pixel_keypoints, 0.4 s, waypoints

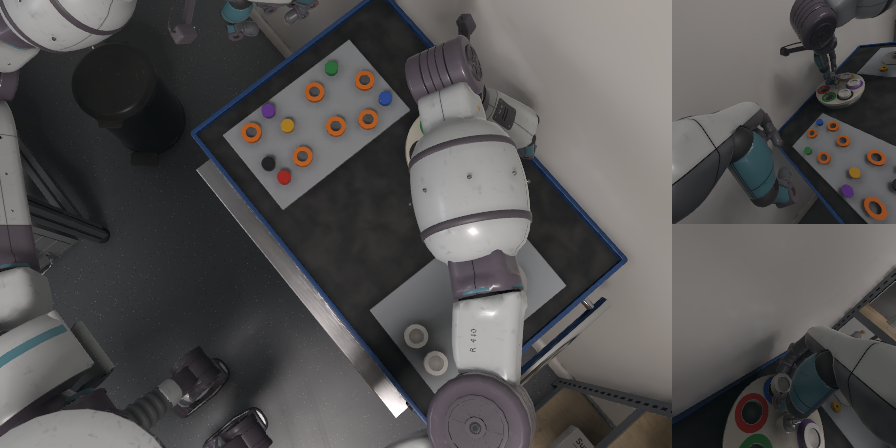R 266 -147 999, 2 13 99, 92 38 -7, 31, tips 21 32 153, 34 83 155, 9 84 154. L -100 -309 912, 1 16 99, -95 32 -4, 24, tips 24 -27 133, 25 -89 135, 8 -54 93. Base. Camera 1042, 0 -17 -99

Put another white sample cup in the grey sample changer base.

R667353513642368512661380513t501510498i499494499m500496499 L425142500424209500448197500t500500500i500500500m500500500 B500500500
